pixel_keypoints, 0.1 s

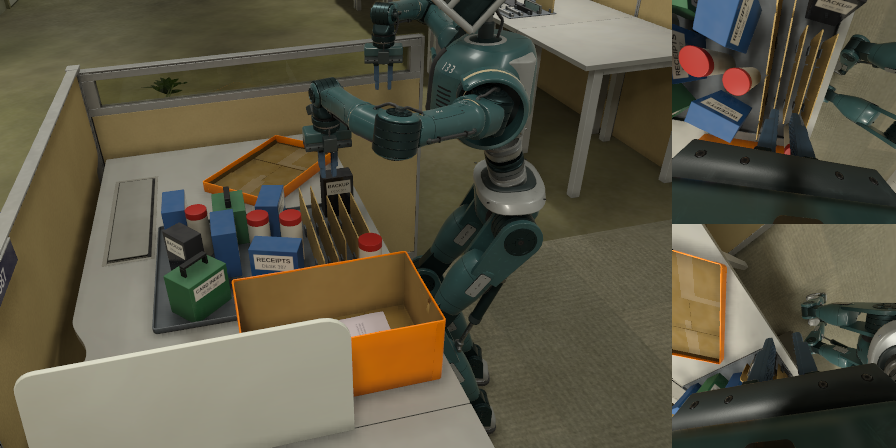R 142 -419 1841, 3 85 53, 100 0 -6, 26. L -19 -130 1506, 3 81 59, 98 -14 15, 16. Base. Camera 949, -4 -85 -53

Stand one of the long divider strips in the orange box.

R546232499538292499553292499 L490355499499419499484422499 B507490500
